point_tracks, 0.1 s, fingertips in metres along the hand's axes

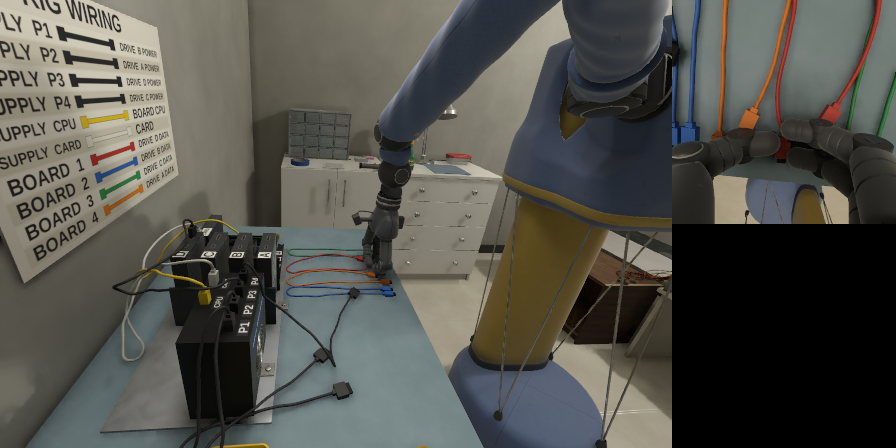R 104 119 806, -13 91 39, -16 -41 90, 3, tips 0 -15 158, 15 6 160, -15 14 159. Base. Camera 1231, 7 -91 -41
0: (382.0, 226.7, 0.758)
1: (374.8, 269.5, 0.795)
2: (372.4, 264.8, 0.816)
3 thumb: (0.000, -0.015, 0.158)
4 index: (0.015, 0.006, 0.160)
5 middle: (-0.015, 0.014, 0.159)
base: (0.000, 0.000, 0.000)

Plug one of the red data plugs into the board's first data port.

0: (382.0, 224.6, 0.756)
1: (374.6, 267.4, 0.793)
2: (372.6, 263.4, 0.811)
3 thumb: (0.000, -0.007, 0.154)
4 index: (0.015, 0.000, 0.156)
5 middle: (-0.015, 0.007, 0.156)
